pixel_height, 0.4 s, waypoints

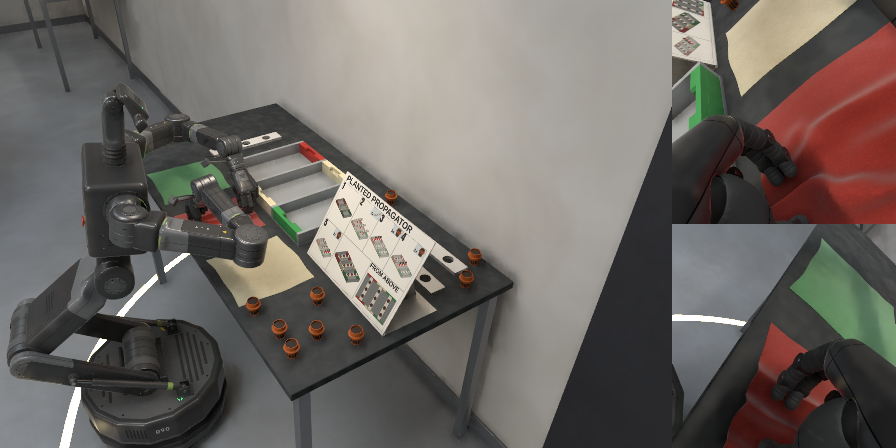R -471 1137 1570, 0 100 -1, -54 0 84, 33, tips 15 23 125, 24 70 125, 6 71 126, -10 40 66, -21 39 59. L -323 1138 1666, 0 100 1, -55 0 84, 32, tips 15 -23 124, 23 -70 125, 6 -70 125, -10 -40 66, -22 -39 60. Base. Camera 1157, 0 59 81, 100 -1 0

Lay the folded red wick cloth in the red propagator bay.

R196223014501500500500t500500499i500500500m500500500r500500500l500500500 L243208013500500500499t500500500i500500500m500500500r500500500l500500500
